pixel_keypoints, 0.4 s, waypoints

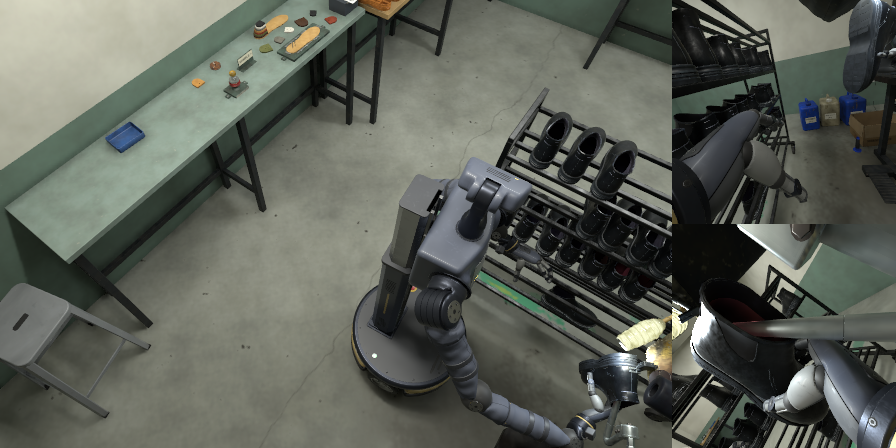R 836 483 1382, 17 -90 39, 98 12 -15, 65, tips 16 3 126, 21 82 125, 3 84 125, -12 85 122, -28 81 110. L 741 210 1683, 23 92 32, -87 5 49, 96, tips 15 12 123, 21 -106 124, 4 -106 125, -13 -107 122, -28 -104 102. Base. Camera 2283, -1 -53 -85

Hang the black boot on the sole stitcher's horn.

R769792500750727501783734500t500497500i500502500m500502500r500502500l500502500 L690539500 B500500500
